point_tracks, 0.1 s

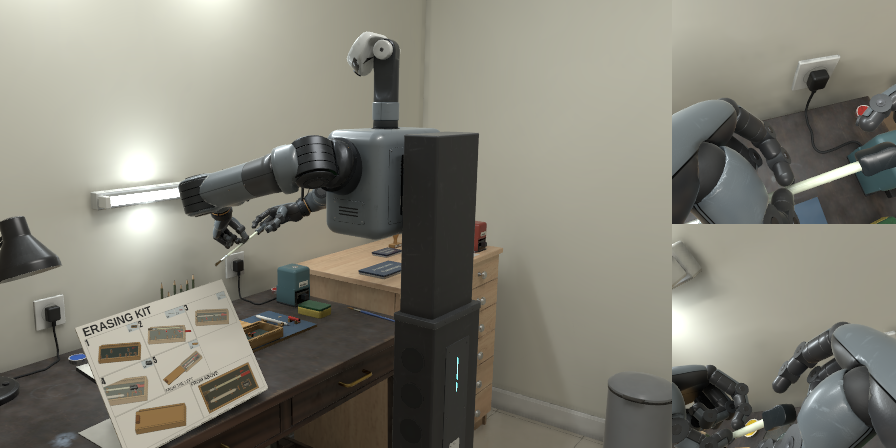R -235 11 2111, -57 58 -58, -72 -1 70, 25, tips 16 18 123, 26 75 125, 6 43 75, -13 40 66. L -289 62 2061, 64 69 36, 69 -29 -67, 0, tips 17 -35 108, 24 -52 110, 6 -45 63, -14 -43 56. Base. Camera 696, 0 -98 -19
0: (284.5, 205.0, 2.180)
1: (265.9, 226.5, 2.095)
2: (257.0, 226.3, 2.127)
3: (0.016, 0.018, 0.123)
4: (0.026, 0.075, 0.125)
5: (0.006, 0.043, 0.075)
6: (-0.013, 0.040, 0.066)
10: (215.2, 216.3, 2.018)
11: (244.1, 242.0, 2.054)
12: (240.3, 243.7, 2.067)
13: (0.017, -0.035, 0.108)
14: (0.024, -0.052, 0.110)
15: (0.006, -0.045, 0.063)
16: (-0.014, -0.043, 0.056)
base: (0.000, 0.000, 0.000)

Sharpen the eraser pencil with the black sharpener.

0: (284.7, 205.1, 2.182)
1: (266.5, 228.1, 2.101)
2: (256.3, 224.7, 2.126)
5: (0.006, 0.044, 0.075)
10: (215.2, 216.2, 2.018)
11: (244.1, 241.9, 2.054)
12: (240.2, 243.6, 2.068)
13: (0.019, -0.040, 0.106)
14: (0.023, -0.046, 0.105)
